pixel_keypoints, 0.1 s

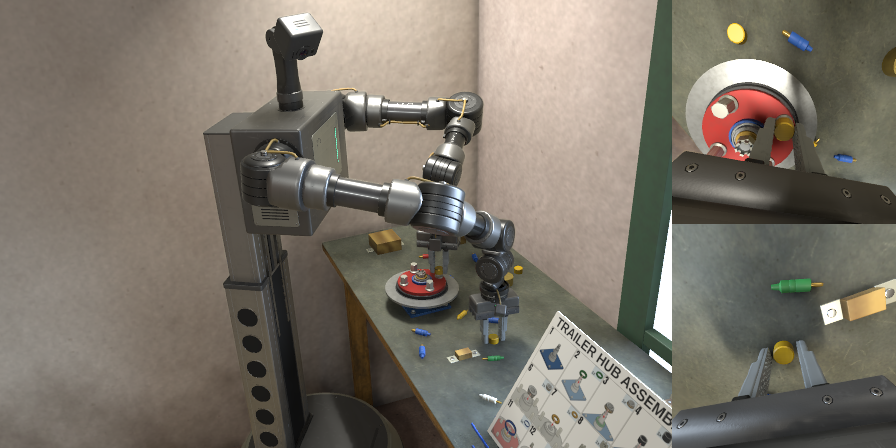R 395 282 1570, 9 90 43, -98 15 -11, 33. L 286 123 1736, 9 90 43, 94 7 -35, 24. Base. Camera 971, -9 -90 -43

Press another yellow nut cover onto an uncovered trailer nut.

R657606500662665499649668500 L600511502607570503594567501
